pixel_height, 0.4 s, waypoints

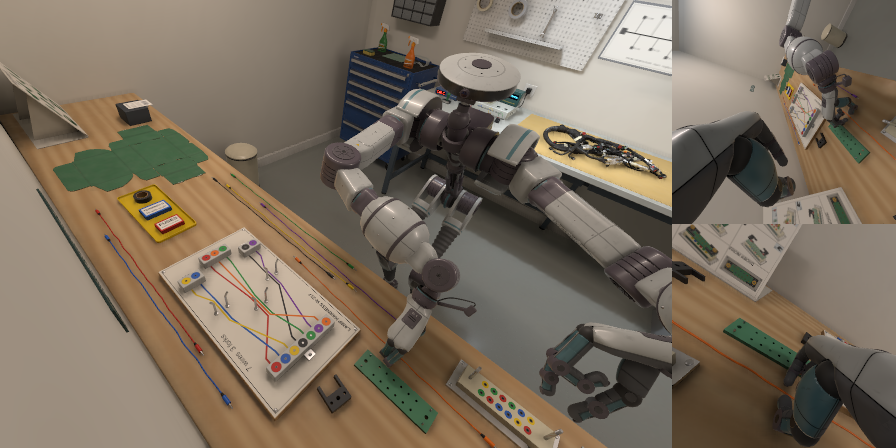R 248 777 363, -3 100 -2, -72 -4 -70, 7, tips 24 39 133, 26 78 135, 8 54 93. L 392 449 158, -48 79 -37, 72 12 -68, 9, tips 22 -37 153, 24 -79 154, 9 -54 93. Base. Camera 777, 7 67 74, 99 -11 0

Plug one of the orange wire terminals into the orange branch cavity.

R394353000500500500495t500505500i501496500m500500500 L565396327500500500501t500500500i500500500m501500500 B500500500
